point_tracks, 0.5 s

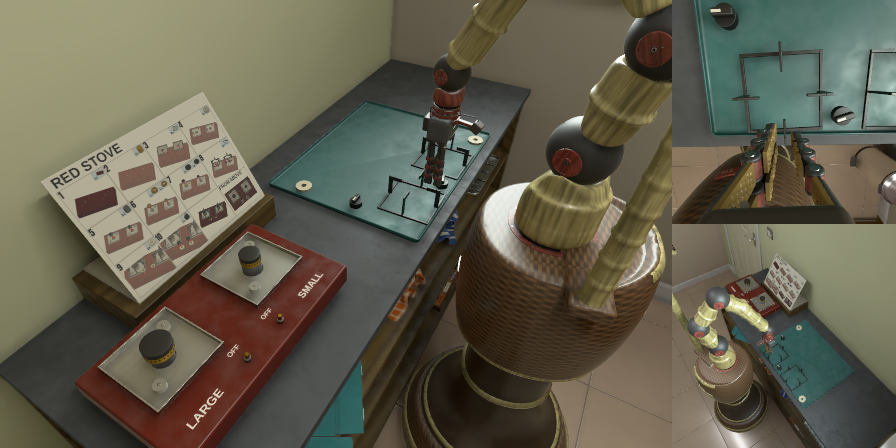R 259 -128 1175, 1 74 67, 50 -59 64, 19. Base. Camera 816, -2 -74 -67
0: (440.9, 133.9, 1.094)
1: (431.6, 178.0, 1.162)
2: (437.0, 170.3, 1.187)
base: (0.000, 0.000, 0.000)

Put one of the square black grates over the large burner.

0: (439.4, 140.4, 1.108)
1: (430.4, 183.5, 1.176)
2: (435.6, 175.8, 1.201)
